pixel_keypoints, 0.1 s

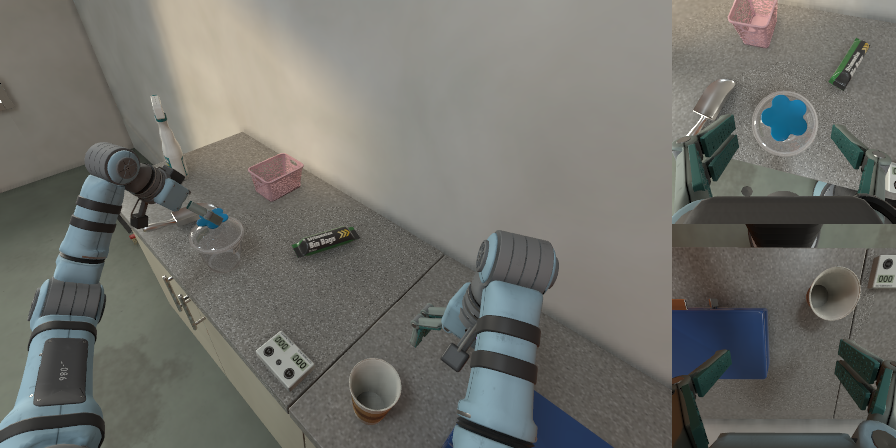R 182 213 515, -3 74 67, -72 -48 50, 120. L -312 -29 782, 26 31 91, 86 36 -37, 112. Camera 707, 3 -74 -67

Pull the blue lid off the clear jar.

R644644501 L335457531389499533353474523
